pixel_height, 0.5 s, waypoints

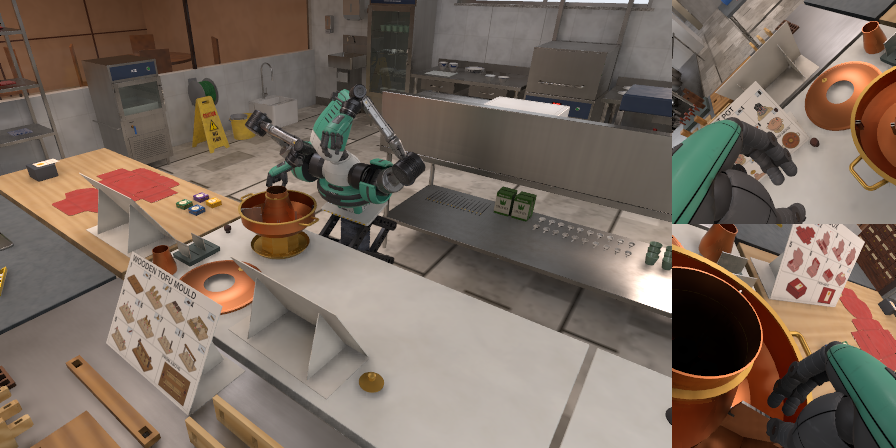R -250 780 1701, -7 100 2, -100 -7 -7, 8, tips 14 36 124, 24 58 125, 5 59 125, -10 42 56, -22 41 51. L -14 537 1502, -1 100 0, 73 0 68, 24, tips 15 -27 125, 24 -66 125, 6 -66 125, -10 -40 66, -22 -39 60. Base. Camera 981, 0 48 88, 100 0 0

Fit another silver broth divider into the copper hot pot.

R276179253499500499509t500495500i500504500m500503500r500496507l500498507 L332151445500500500499t500500500i500500500m500500500r500500500l500500500 B500500500
